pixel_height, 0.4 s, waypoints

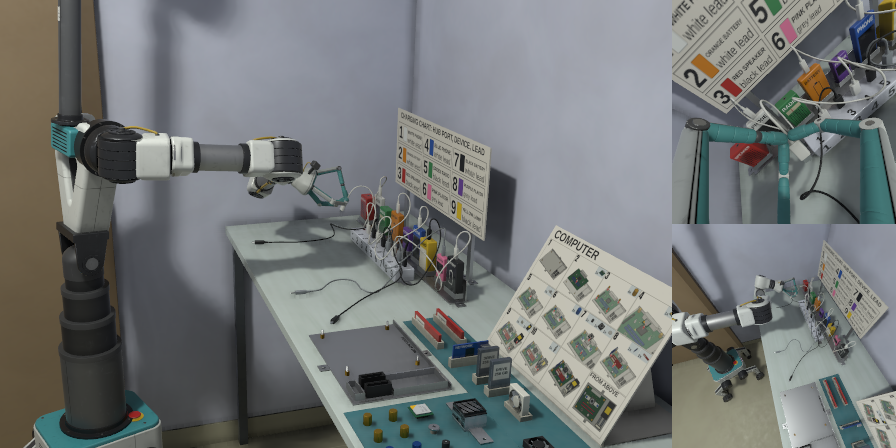R 62 676 2295, 89 43 16, -33 84 -42, 2, tips 0 -1 167, 10 6 167, -8 4 166. Base. Camera 796, 0 31 95, 100 -1 0

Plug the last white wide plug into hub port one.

R372209094502498477498t500502499i496497498m502499499 B500500500
